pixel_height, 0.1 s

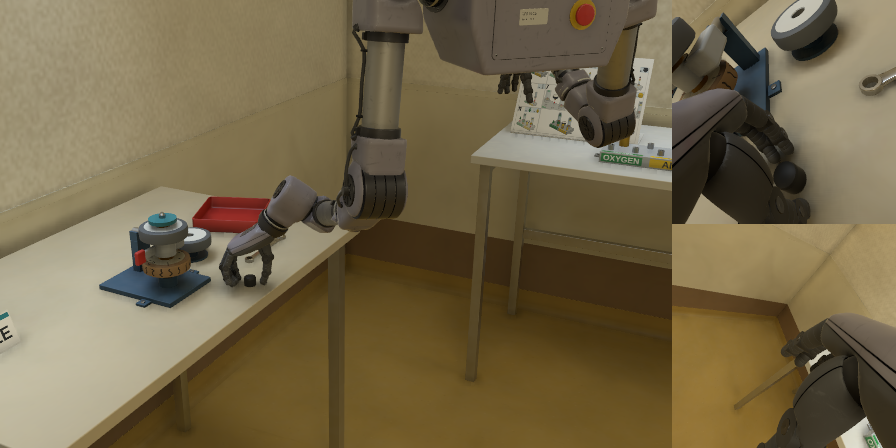R 449 412 1908, 0 100 0, -34 0 94, 96, tips 15 -12 123, 26 105 124, 5 106 125, -16 106 122, -40 102 103. L -187 721 1497, 0 100 0, 98 0 -21, 44, tips 15 -17 124, 23 -76 126, 5 -77 125, -13 -76 122, -34 -76 109. Base. Camera 737, 0 37 93, 100 0 0

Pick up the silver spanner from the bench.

L249273024t500501500i500499501m500500500r500500500l500500500 B500500500
